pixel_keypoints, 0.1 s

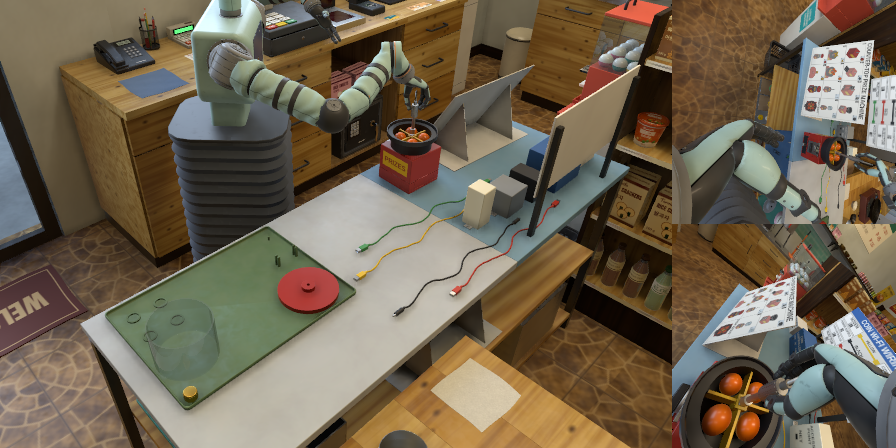R 244 -364 1758, -2 79 61, 95 -17 25, 20, tips 13 22 105, 21 55 105, 5 56 105. L -12 -684 1994, 34 64 -69, -38 -57 -73, 81, tips 13 10 103, 18 -89 104, 3 -90 105. Base. Camera 1063, 1 -79 -62

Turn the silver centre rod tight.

R581268500572327495582319505t499500500i500500500m500500500 L485188500490190500501225500m500500500 B500500500
